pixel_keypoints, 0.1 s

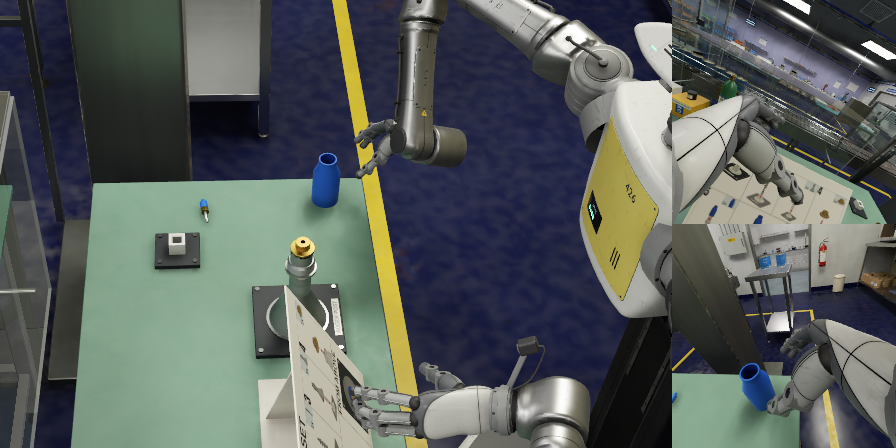R 53 -140 2184, -71 45 54, 8 -71 70, 77, tips 11 4 134, 26 97 135, 7 98 135, -11 44 71. L 81 218 1472, -60 -22 77, 79 -30 53, 104, tips 9 10 133, 25 -112 135, 6 -113 135, -11 -113 131. Base. Camera 1595, 7 -70 -72

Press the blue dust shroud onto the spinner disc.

R562361504518426505521382503t500500500i500500500m500500500r500500499 L615778500 B500500500
